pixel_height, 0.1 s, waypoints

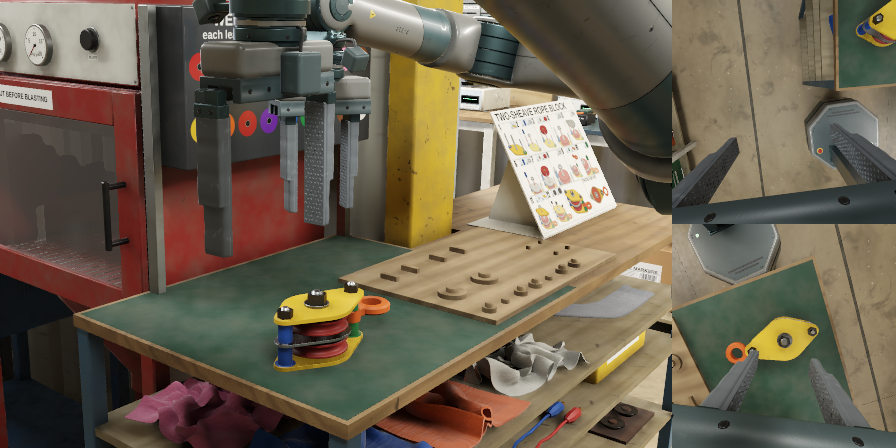R -19 250 1104, 0 100 0, -92 0 -40, 70. L -57 192 738, 0 100 0, 58 0 81, 128. Base. Camera 474, 0 25 97, 100 -2 0

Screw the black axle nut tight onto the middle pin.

done
